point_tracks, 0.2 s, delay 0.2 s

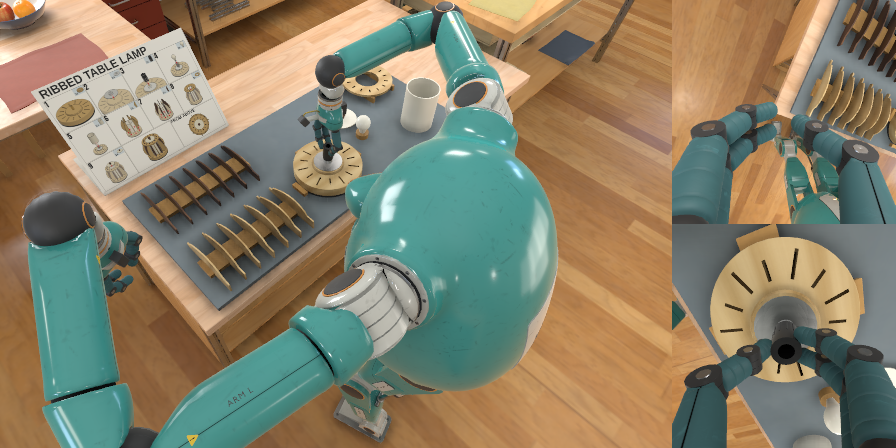R -20 -208 1185, -4 59 81, -49 -72 50, 18, tips 0 -18 145, 12 17 146, -12 18 146. L -357 76 746, -11 34 94, 41 -84 35, 12, tips 0 15 146, 12 -14 147, -12 -14 147. Base. Camera 953, 2 -59 -81
0: (328.7, 110.8, 1.088)
1: (331.0, 150.6, 1.176)
2: (324.1, 141.7, 1.195)
3: (0.000, -0.018, 0.145)
4: (0.012, 0.017, 0.146)
5: (-0.012, 0.018, 0.146)
10: (96.7, 247.4, 0.634)
11: (130.4, 259.1, 0.751)
12: (119.3, 275.9, 0.740)
13: (0.000, 0.015, 0.146)
14: (0.012, -0.014, 0.147)
15: (-0.012, -0.014, 0.147)
base: (0.000, 0.000, 0.000)

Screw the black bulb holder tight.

0: (327.6, 111.1, 1.088)
1: (324.9, 148.8, 1.179)
2: (328.7, 143.3, 1.192)
3: (0.000, -0.006, 0.140)
4: (0.012, 0.010, 0.143)
5: (-0.012, 0.010, 0.144)
10: (96.5, 247.6, 0.634)
11: (130.2, 259.4, 0.752)
12: (119.2, 275.9, 0.741)
13: (0.000, 0.015, 0.145)
